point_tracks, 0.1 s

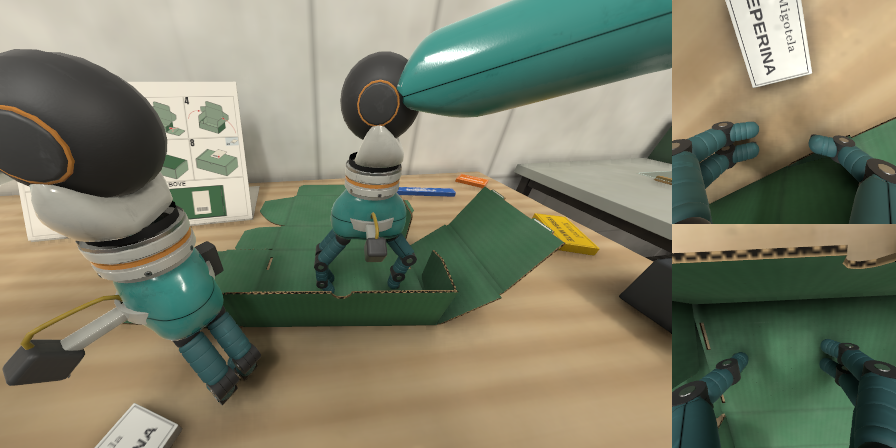R 38 83 333, -1 84 55, -100 0 -2, 79, tips 0 -49 146, 12 48 147, -12 48 147. L -139 148 248, -1 84 54, -83 -30 46, 48, tips 0 33 130, 12 -32 131, -12 -32 131. Base. Head 0 33. Camera 270, 0 -84 -54
0: (367.8, 208.7, 0.268)
1: (393.8, 278.8, 0.334)
2: (327.2, 279.3, 0.332)
3: (0.000, -0.049, 0.146)
4: (0.012, 0.048, 0.147)
5: (-0.012, 0.048, 0.147)
10: (166.4, 279.6, 0.184)
11: (192.9, 339.5, 0.264)
12: (228.0, 375.1, 0.233)
13: (0.000, 0.033, 0.130)
14: (0.012, -0.032, 0.131)
15: (-0.012, -0.032, 0.131)
base: (0.000, 0.000, 0.000)
head: (0.000, 0.577)

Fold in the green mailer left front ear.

0: (366.9, 220.1, 0.276)
1: (393.7, 286.8, 0.342)
2: (326.2, 287.3, 0.340)
3: (0.000, -0.046, 0.146)
4: (0.012, 0.053, 0.147)
5: (-0.012, 0.055, 0.147)
10: (182.5, 259.0, 0.206)
11: (202.8, 319.6, 0.287)
12: (235.3, 350.6, 0.255)
14: (0.012, -0.033, 0.131)
